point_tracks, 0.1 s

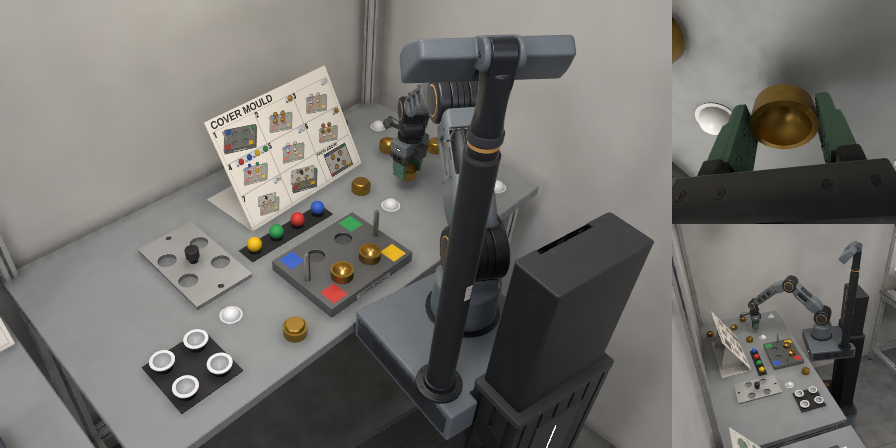R 197 -153 1751, -1 75 66, 73 -45 52, 53. Base. Camera 1967, 1 -76 -65
0: (410.3, 130.8, 1.672)
1: (397.4, 173.0, 1.732)
2: (415.2, 162.4, 1.770)
base: (0.000, 0.000, 0.000)

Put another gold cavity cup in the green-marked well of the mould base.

0: (399.8, 137.1, 1.630)
1: (388.2, 179.5, 1.693)
2: (404.1, 170.0, 1.726)
base: (0.000, 0.000, 0.001)
